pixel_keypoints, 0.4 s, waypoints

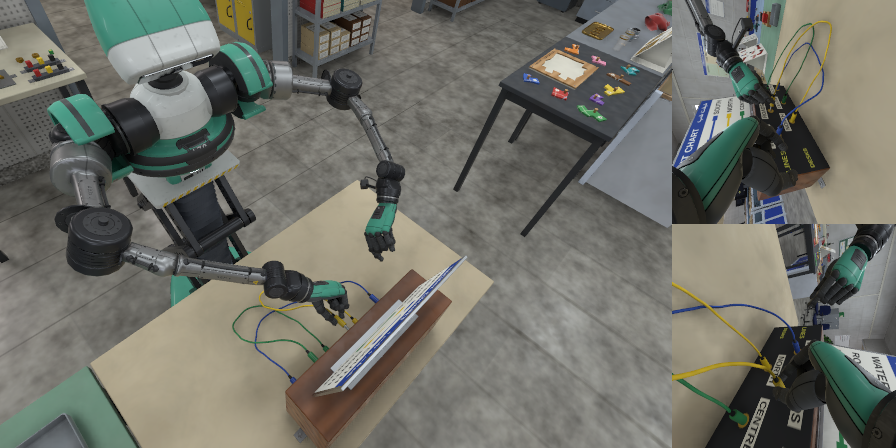R 3 232 929, 35 86 37, 72 -50 49, 2, tips 15 35 125, 16 58 126, 7 45 64, -10 43 57, -22 41 52. L 138 78 1032, 37 86 36, 69 -51 51, 19, tips 15 -23 124, 15 -71 126, 7 -44 74, -10 -40 66, -21 -39 59. Base. Camera 991, 9 -62 -78

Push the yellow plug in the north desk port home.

R485581498500641500504636496t501510497i501491497m500500500l501500500 L534484500552536498545545502t500500500i500500500m500500500r500500500l501500499 B500500500
